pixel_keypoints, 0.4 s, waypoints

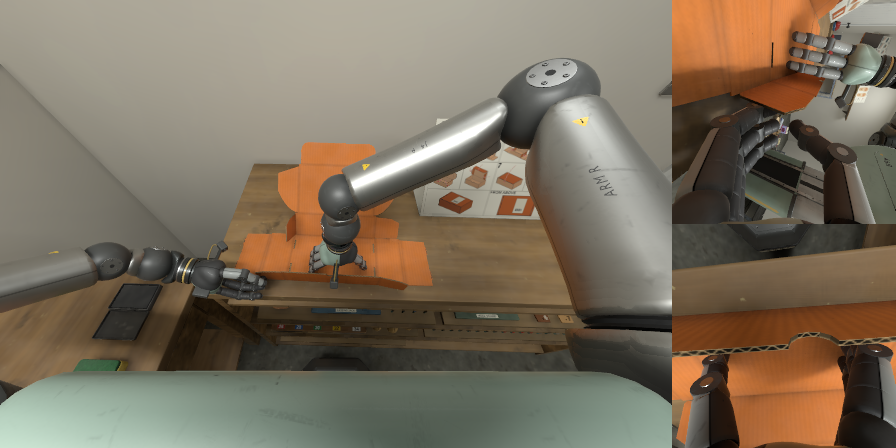R 4 116 636, -2 49 87, -100 -5 1, 126, tips 0 -75 145, 23 73 147, 0 74 146, -23 74 146. L -196 153 567, 92 28 27, 38 -55 -75, 10, tips 0 15 145, 23 -13 147, 0 -13 147, -23 -13 147. Base. Head 0 53. Camera 596, 0 -61 -80

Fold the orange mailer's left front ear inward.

R501539519526564513476561519t500502500i500491503m500500500r500500500 L389543563437554556434564563t500500499i500500501m500500500r500499500 B500500500
